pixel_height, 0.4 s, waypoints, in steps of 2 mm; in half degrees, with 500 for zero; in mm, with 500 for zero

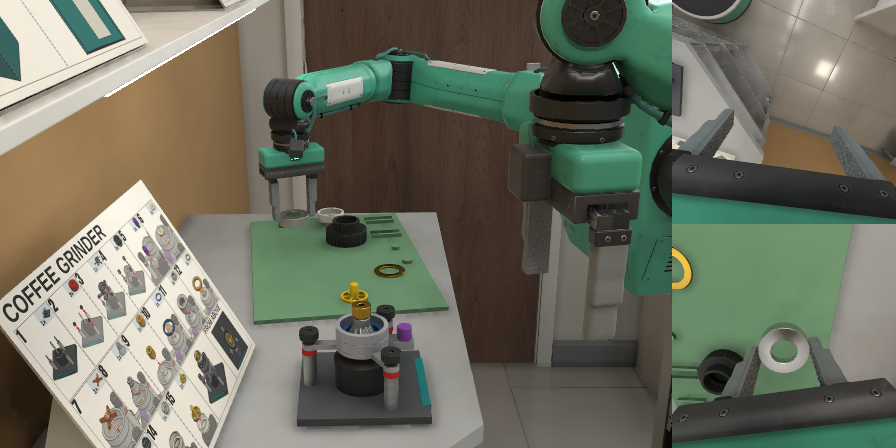R -90 467 1372, 0 100 1, -94 0 -34, 55. L 171 257 556, 0 100 0, 13 0 -99, 110. Camera 1457, -1 34 94, 100 3 0

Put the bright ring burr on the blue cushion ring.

R310225507499500500490 L564286601500500500500
